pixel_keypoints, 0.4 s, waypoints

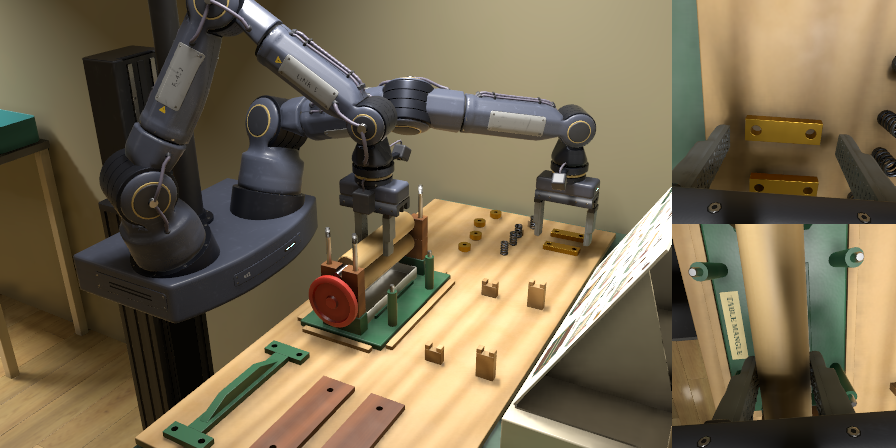R 68 37 1254, 5 91 42, 84 19 -51, 39. L 452 20 1443, 4 91 42, -83 -20 51, 87. Base. Camera 691, -5 -91 -42

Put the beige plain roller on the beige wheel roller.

R536433500527525497550533502 L728447507697520506750538508
